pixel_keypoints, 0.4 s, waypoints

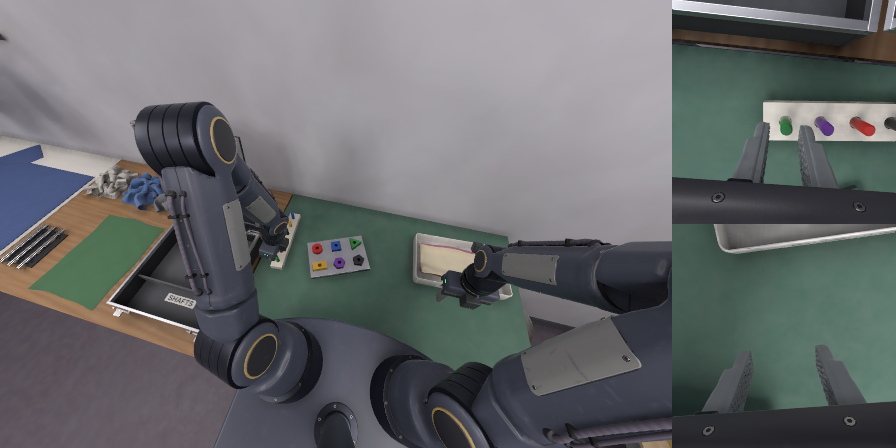R 316 207 616, 0 58 81, 97 20 -14, 54. L -213 103 784, -19 53 83, 25 -79 56, 24. Base. Head 14 54. Camera 1577, 0 -58 -81

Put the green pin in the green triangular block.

R636587500600607500628616500 L439524538443539532438556533 B500500500 E500499
